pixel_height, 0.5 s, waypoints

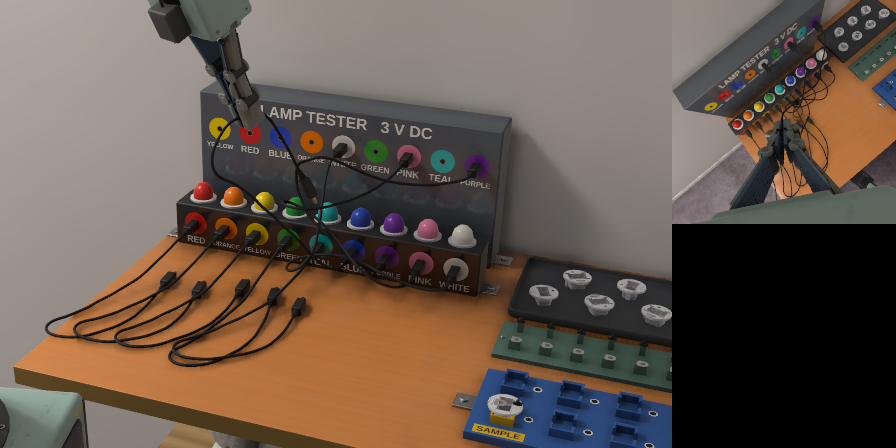R -93 373 1102, 31 91 30, 71 -1 -71, 2. Camera 610, 1 42 91, 100 -2 0

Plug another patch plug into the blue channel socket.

R244107239500500500498
